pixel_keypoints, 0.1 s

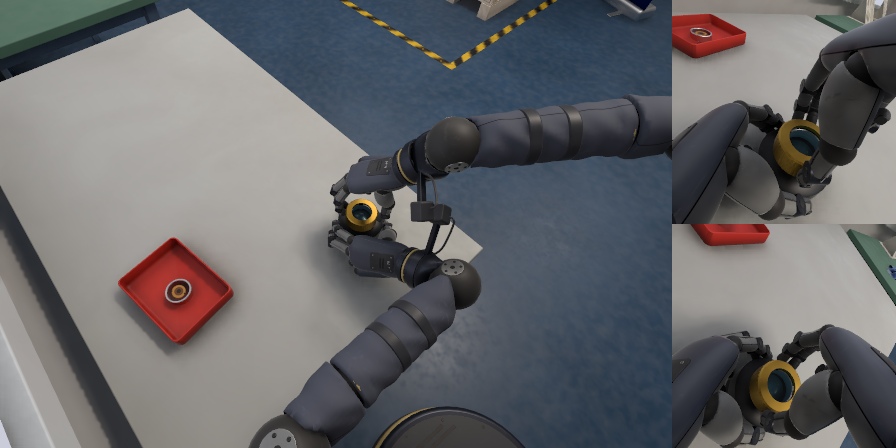R 48 -23 652, -3 51 86, -96 -26 12, 55, tips 15 12 125, 23 82 125, 6 82 125, -10 41 65, -22 39 59. L 48 6 680, -10 -39 92, 99 -8 8, 78, tips 15 -1 124, 24 -95 125, 7 -94 125, -10 -43 56, -22 -42 51. Camera 1458, 3 -51 -86

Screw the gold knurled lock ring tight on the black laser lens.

R532418501539490498512472503t503535492i499482497m499483495r500500497l501500498 L536547502545501501503506502t501454492i499525499m499522498r499500500l501500500
